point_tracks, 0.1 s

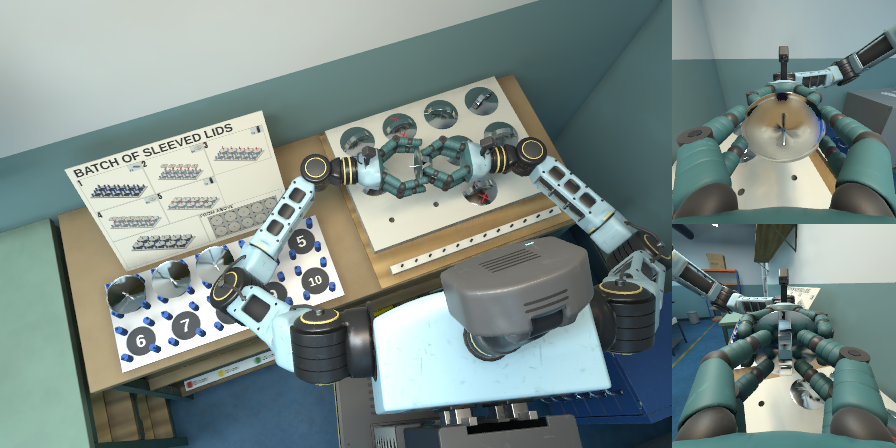R 197 -127 1148, -100 9 -3, -9 -93 36, 25, tips 19 -20 131, 19 21 131, -19 20 131, -19 -20 131. L 177 -126 1146, 100 -8 5, 9 94 -34, 74, tips 19 44 131, 19 -45 131, -19 -47 131, -19 47 131. Base. Camera 2057, 0 -36 -93
0: (480.6, 159.8, 1.152)
1: (427.5, 173.8, 1.140)
2: (424.3, 155.1, 1.156)
3: (0.019, -0.020, 0.131)
4: (0.019, 0.021, 0.131)
5: (-0.019, 0.020, 0.131)
6: (-0.019, -0.020, 0.131)
10: (361.6, 168.9, 1.141)
11: (420.0, 184.3, 1.130)
12: (413.7, 145.5, 1.162)
13: (0.019, 0.044, 0.131)
14: (0.019, -0.045, 0.131)
15: (-0.019, -0.047, 0.131)
16: (-0.019, 0.047, 0.131)
base: (0.000, 0.000, 0.000)

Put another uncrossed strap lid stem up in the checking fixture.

0: (482.5, 159.7, 1.152)
1: (429.4, 173.5, 1.140)
2: (426.1, 155.1, 1.156)
3: (0.019, -0.021, 0.130)
4: (0.019, 0.022, 0.131)
5: (-0.019, 0.021, 0.131)
6: (-0.019, -0.021, 0.131)
10: (360.6, 169.1, 1.140)
11: (418.5, 181.4, 1.132)
12: (413.3, 148.7, 1.159)
13: (0.019, 0.035, 0.131)
14: (0.019, -0.032, 0.131)
15: (-0.019, -0.032, 0.131)
16: (-0.019, 0.034, 0.131)
